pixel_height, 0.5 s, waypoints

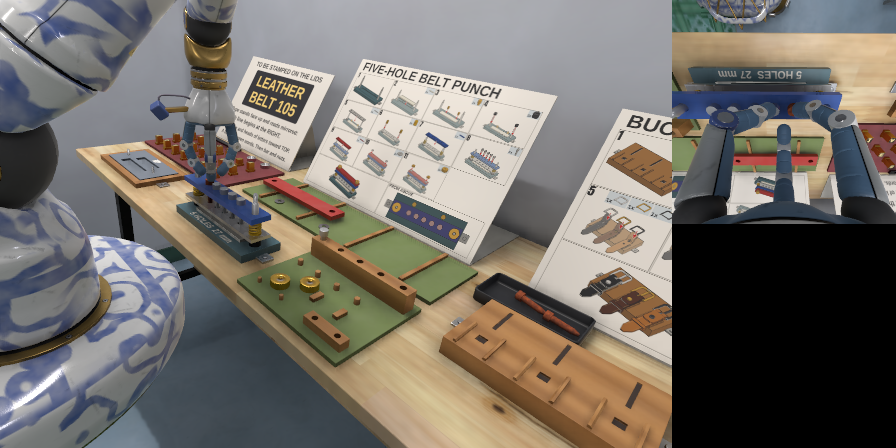R -205 277 744, 0 100 -1, -24 0 97, 23, tips 0 -19 146, 17 10 146, -17 10 146. Base. Camera 386, 4 44 90, 99 -10 0

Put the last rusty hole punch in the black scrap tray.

R208176091501500500490t500504500i495497501m504497500 B500500500
